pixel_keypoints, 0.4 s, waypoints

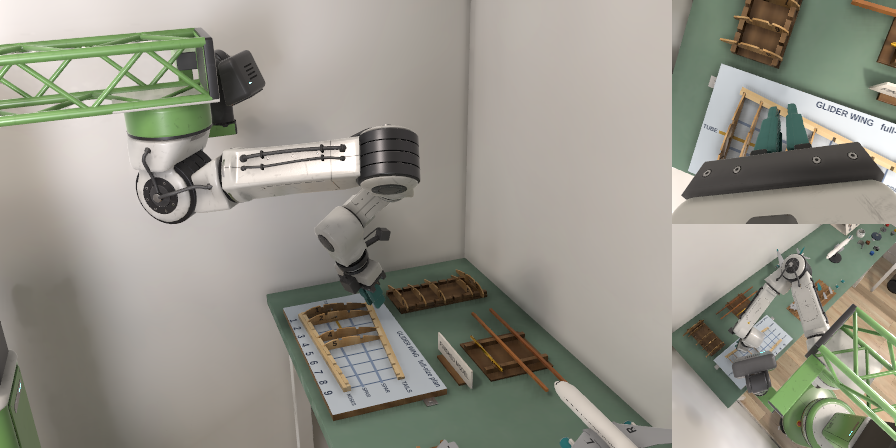R 86 166 1540, 37 67 64, 72 24 -66, 13. Base. Camera 841, -5 -92 -39

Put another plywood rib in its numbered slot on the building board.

R536534538535581540549583548 B500500500
